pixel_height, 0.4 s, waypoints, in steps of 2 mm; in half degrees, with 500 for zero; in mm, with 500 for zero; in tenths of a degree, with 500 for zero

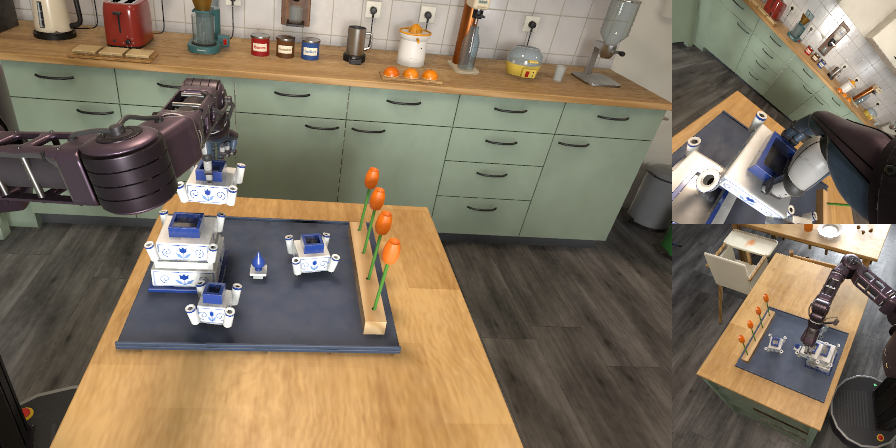R -201 454 875, -1 100 1, 1 -1 100, 45, tips 12 6 105, 20 63 106, 5 63 105, -9 35 47, -18 35 43. Base. Camera 1534, 5 54 84, 100 -9 0

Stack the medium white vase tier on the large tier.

R185182537500494502485t501523497i499488498m500489497r500500500l500500500 B500500500
